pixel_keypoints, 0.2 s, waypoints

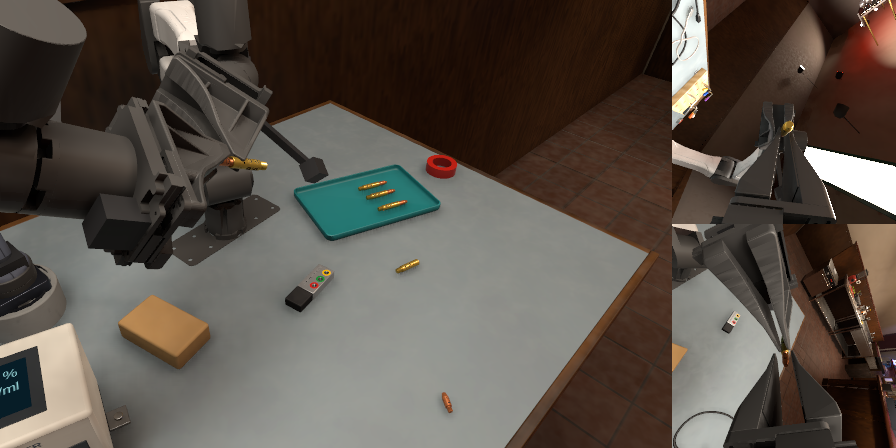R -105 -56 416, 66 8 75, 62 -63 -47, 19. L -88 -59 443, -1 50 -87, 56 -72 -42, 9. Camera 527, 5 -78 -62

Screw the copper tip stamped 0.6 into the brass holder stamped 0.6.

R216366510365435494379372511 L421338500408384502395415498
